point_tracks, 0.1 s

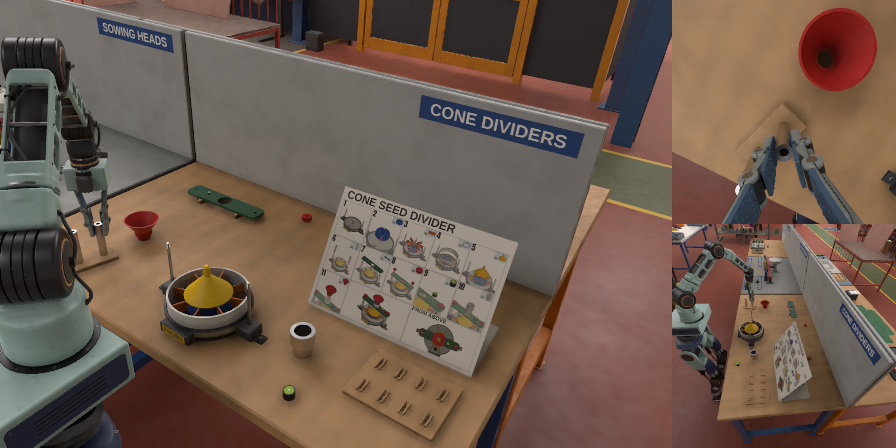R -616 9 1416, -5 85 52, 98 -6 18, 19. Base. Camera 1714, 5 -86 -52
0: (88.9, 185.2, 1.353)
1: (89.6, 226.8, 1.412)
2: (105.4, 225.9, 1.419)
base: (0.000, 0.000, 0.000)

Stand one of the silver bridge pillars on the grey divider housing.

0: (88.3, 182.7, 1.350)
1: (91.0, 224.4, 1.409)
2: (103.1, 223.7, 1.415)
